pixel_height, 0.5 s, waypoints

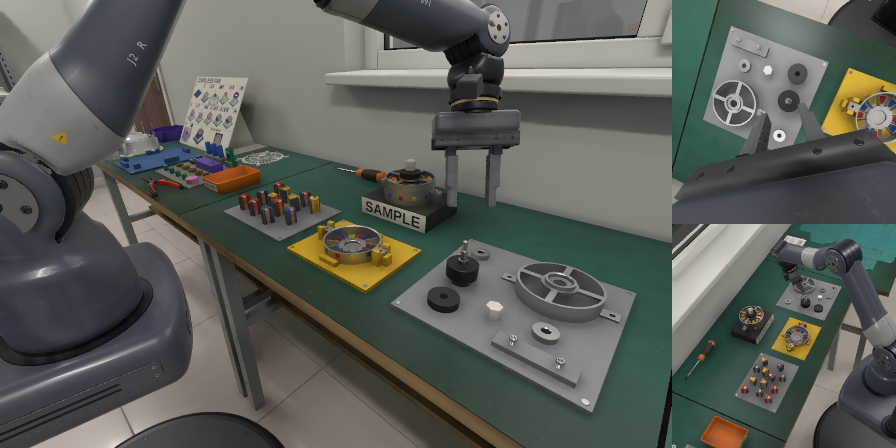R 186 206 465, -5 93 -38, -99 0 13, 42. Base. Camera 343, -2 45 89, 100 6 0

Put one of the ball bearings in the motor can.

R486223068484463498500
